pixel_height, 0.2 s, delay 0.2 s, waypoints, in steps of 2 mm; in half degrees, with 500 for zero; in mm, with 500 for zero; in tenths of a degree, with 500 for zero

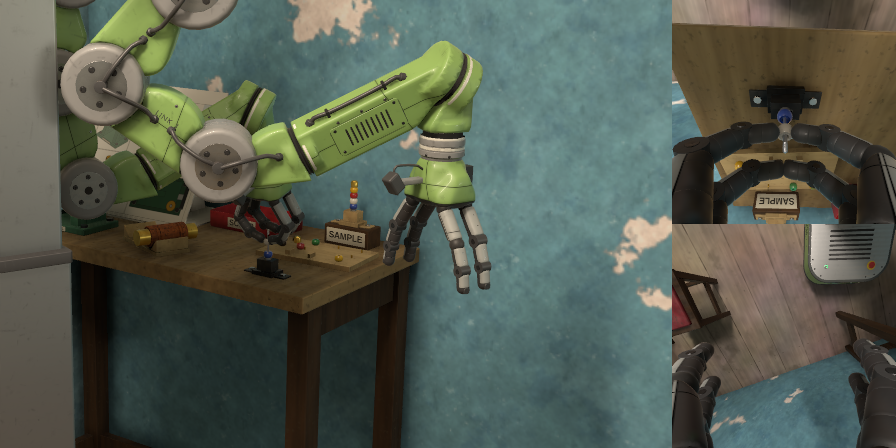R 146 414 1431, 0 100 0, -60 0 80, 126, tips 18 -74 147, 18 74 147, -18 74 147, -18 -74 147. L -94 512 1923, 15 96 25, -85 0 53, 9, tips 18 13 131, 18 -12 131, -18 -6 131, -18 6 131. Base. Camera 1395, 1 24 97, 100 -3 0

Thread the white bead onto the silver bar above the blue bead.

R434267490 L272244435500500500491t500498499i500504498m500503498r500497498 B500500500
